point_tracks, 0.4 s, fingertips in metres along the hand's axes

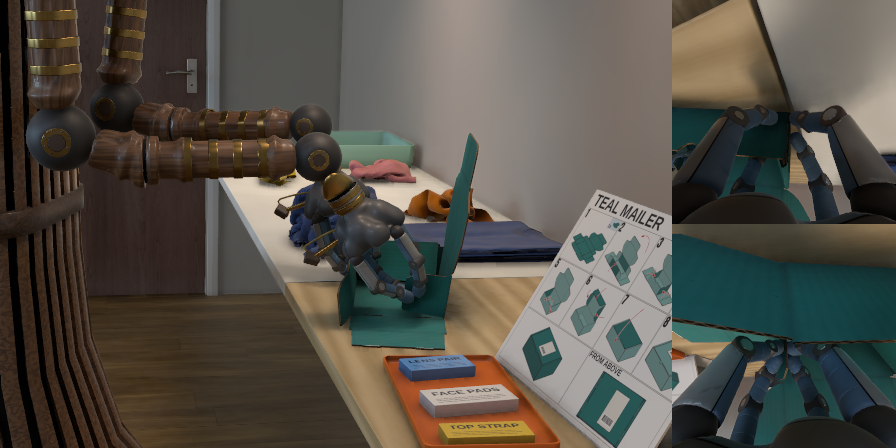R 129 112 1797, 57 79 23, 56 -57 59, 9, tips 0 -14 178, 15 3 178, 0 15 179, -15 -1 178. L 43 77 2025, 32 94 7, -60 15 78, 41, tips 0 25 179, 26 0 179, 0 -36 179, -25 0 180. Base. Camera 1323, 3 -98 -20
0: (370.7, 233.1, 1.769)
1: (405.2, 293.4, 1.788)
2: (414.1, 283.0, 1.805)
3 thumb: (0.000, -0.014, 0.178)
4 index: (0.015, 0.003, 0.178)
5 middle: (0.000, 0.015, 0.179)
6 ring: (-0.015, -0.001, 0.178)
10: (337.0, 204.3, 2.016)
11: (347.4, 264.6, 2.049)
12: (366.9, 260.9, 2.001)
13 thumb: (0.000, 0.025, 0.179)
14 index: (0.026, 0.000, 0.179)
15 middle: (0.000, -0.036, 0.179)
16 ring: (-0.025, 0.000, 0.180)
base: (0.000, 0.000, 0.000)

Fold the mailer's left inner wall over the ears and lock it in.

0: (381.1, 198.5, 1.756)
1: (397.1, 267.9, 1.774)
2: (414.2, 254.9, 1.803)
3 thumb: (0.000, -0.023, 0.178)
4 index: (0.024, 0.000, 0.179)
5 middle: (0.000, 0.024, 0.179)
6 ring: (-0.024, 0.000, 0.179)
10: (328.2, 210.1, 2.024)
11: (348.9, 268.0, 2.049)
12: (364.6, 261.7, 2.006)
13 thumb: (0.000, 0.018, 0.179)
14 index: (0.024, 0.000, 0.178)
15 middle: (-0.001, -0.036, 0.179)
16 ring: (-0.026, 0.000, 0.179)
